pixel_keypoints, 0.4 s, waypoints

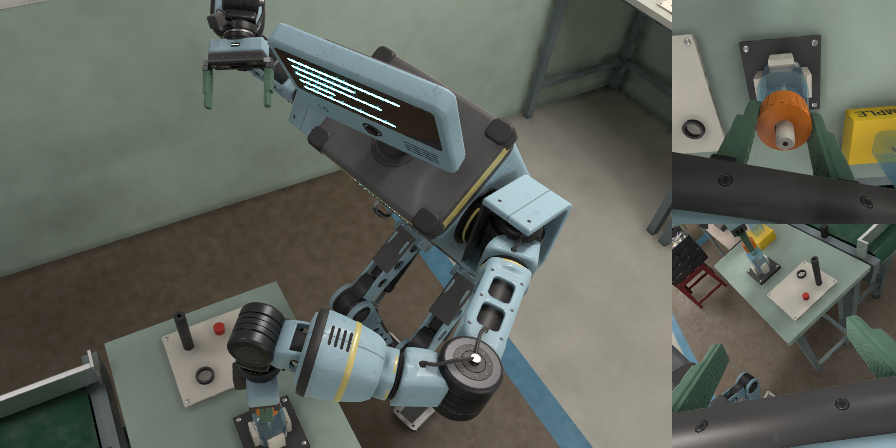R -194 -241 1215, -1 100 -9, -99 0 16, 110. L -118 300 1041, -2 68 73, 13 73 -67, 43. Base. Camera 1109, 1 -67 -74

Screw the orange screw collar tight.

R403229500 L425709500441790499419737501 B500500500
